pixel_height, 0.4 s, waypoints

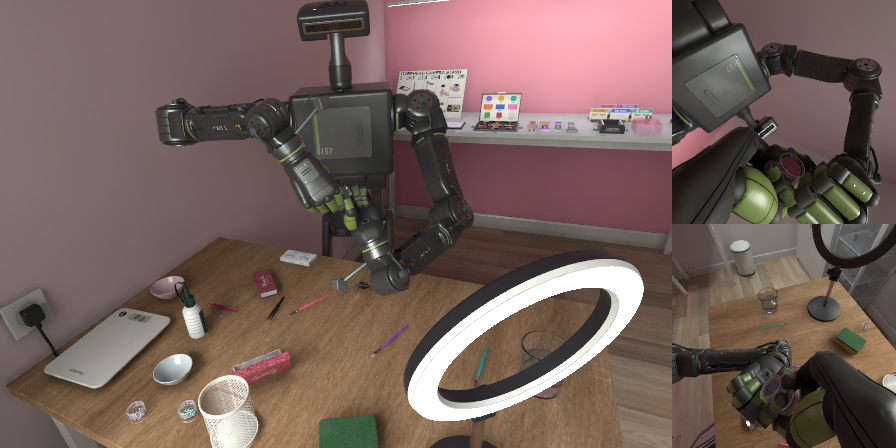R -23 336 763, 29 80 52, 44 37 -82, 2, tips 15 32 123, 17 53 124, 6 45 62, -10 43 55, -22 42 50. L -18 290 762, -28 -95 -14, 22 8 -97, 2, tips 14 -30 123, 18 -47 122, 6 -47 62, -10 -43 56, -22 -42 51. Base. Camera 621, -4 45 89, 100 8 0

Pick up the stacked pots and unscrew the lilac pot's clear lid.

R337204283500499500498t500503500i501494499m500500501r500499500l501500501 L338183331500500500498t506460481i507530479m500501501r500500500l501500500 B500500500
